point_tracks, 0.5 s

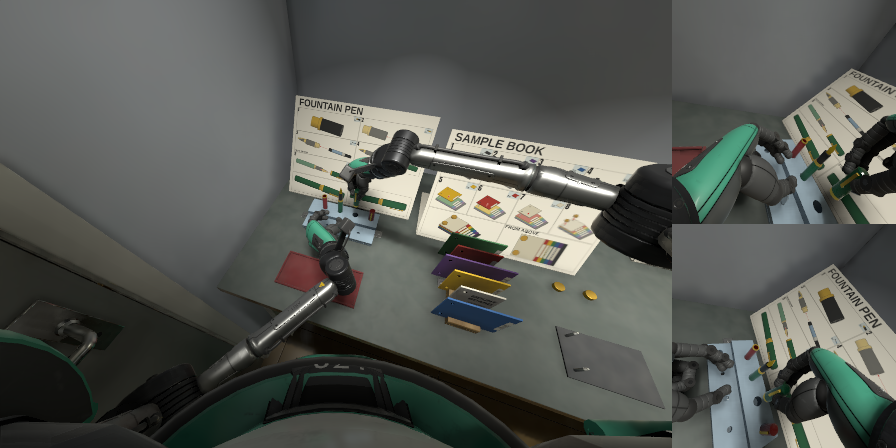R 59 -86 624, 0 60 80, -45 -72 54, 8, tips 16 35 124, 24 58 125, 6 58 125, -10 41 58, -21 40 53. L -12 -17 638, 36 -39 85, 92 32 -24, 24, tips 15 -27 124, 24 -66 126, 6 -66 125, -10 -40 66, -22 -39 60. Base. Head 1 50. Camera 572, 0 -60 -80
0: (360.1, 156.3, 0.528)
1: (358.8, 195.6, 0.616)
2: (353.9, 189.1, 0.631)
3: (0.016, 0.035, 0.124)
4: (0.024, 0.058, 0.125)
5: (0.006, 0.058, 0.125)
6: (-0.010, 0.041, 0.058)
7: (-0.021, 0.040, 0.053)
10: (311.8, 235.6, 0.536)
11: (337.8, 219.5, 0.632)
12: (323.8, 214.6, 0.643)
13: (0.015, -0.027, 0.124)
14: (0.024, -0.066, 0.126)
15: (0.006, -0.066, 0.125)
16: (-0.010, -0.040, 0.066)
17: (-0.022, -0.039, 0.060)
base: (0.000, 0.000, 0.000)
head: (0.018, 0.874)

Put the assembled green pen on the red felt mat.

0: (355.8, 125.5, 0.473)
1: (352.5, 172.9, 0.563)
2: (352.3, 167.7, 0.575)
3: (0.016, 0.056, 0.116)
4: (0.022, 0.048, 0.121)
5: (0.005, 0.045, 0.119)
6: (-0.010, 0.042, 0.056)
7: (-0.021, 0.041, 0.052)
10: (313.9, 229.6, 0.548)
11: (339.8, 215.8, 0.644)
12: (326.0, 210.8, 0.655)
13: (0.014, -0.027, 0.124)
14: (0.024, -0.067, 0.126)
16: (-0.010, -0.040, 0.065)
head: (0.017, 0.874)
